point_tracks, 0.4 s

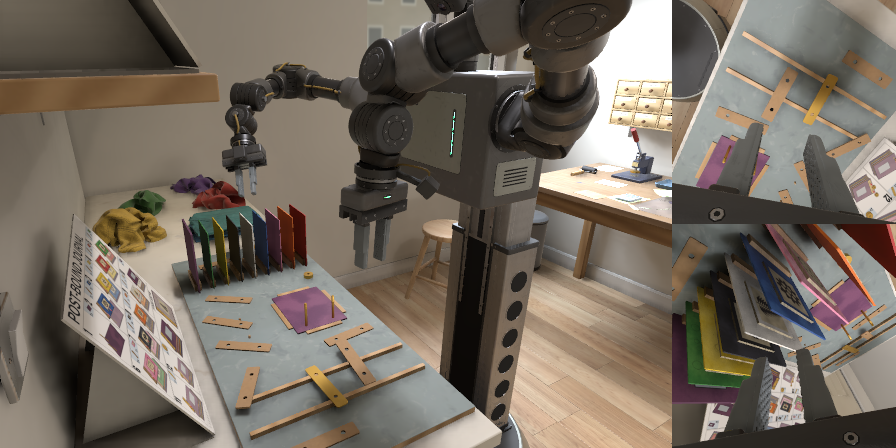R -236 -88 1147, 13 95 -28, 98 -17 -10, 22. L 57 53 705, -4 94 35, -71 22 -67, 36. Base. Camera 1371, -1 -93 -36
0: (242.9, 149.3, 1.180)
1: (238.6, 191.4, 1.149)
2: (254.0, 188.6, 1.145)
10: (374.9, 184.1, 0.664)
11: (358.2, 259.8, 0.687)
12: (380.6, 250.7, 0.724)
base: (0.000, 0.000, 0.000)

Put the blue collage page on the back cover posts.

0: (237.1, 162.0, 1.232)
1: (238.9, 197.7, 1.174)
2: (254.3, 194.9, 1.186)
10: (372.1, 200.2, 0.699)
11: (351.7, 268.0, 0.734)
12: (382.0, 264.8, 0.751)
